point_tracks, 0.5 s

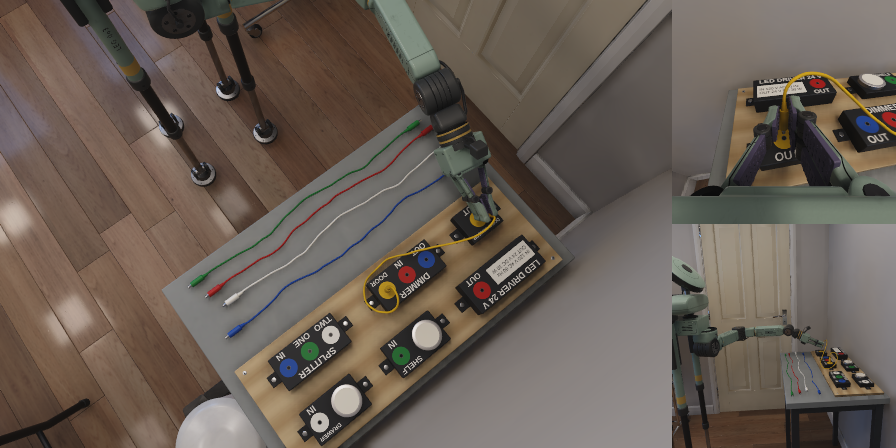R 290 -27 963, 42 89 18, -89 44 -12, 11. Base. Camera 1011, 0 -26 -96
0: (461.2, 152.9, 0.941)
1: (491.0, 205.8, 0.965)
2: (477.5, 212.8, 0.961)
base: (0.000, 0.000, 0.000)

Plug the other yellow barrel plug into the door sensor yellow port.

0: (459.6, 155.6, 0.950)
1: (486.8, 209.3, 0.973)
2: (478.1, 213.8, 0.970)
